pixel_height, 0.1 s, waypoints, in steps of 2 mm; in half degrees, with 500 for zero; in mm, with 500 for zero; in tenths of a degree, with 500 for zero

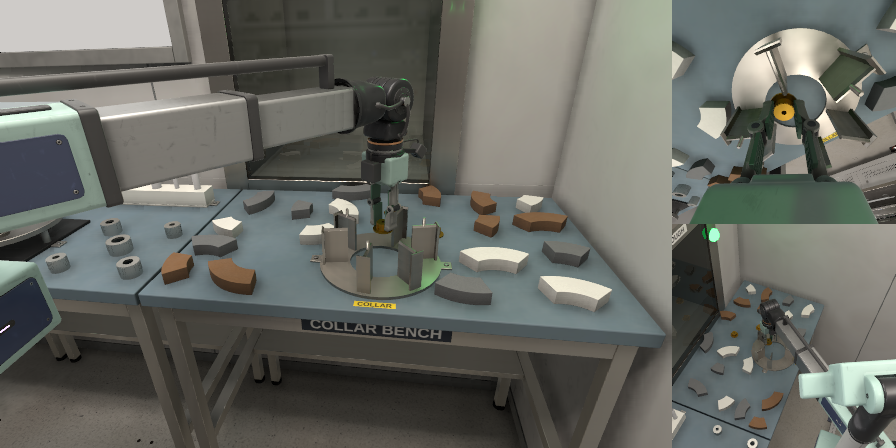R 81 337 688, 0 100 0, 66 0 -75, 25. Base. Camera 1174, -2 45 89, 100 4 0

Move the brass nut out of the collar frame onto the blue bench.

R383206432500500499488
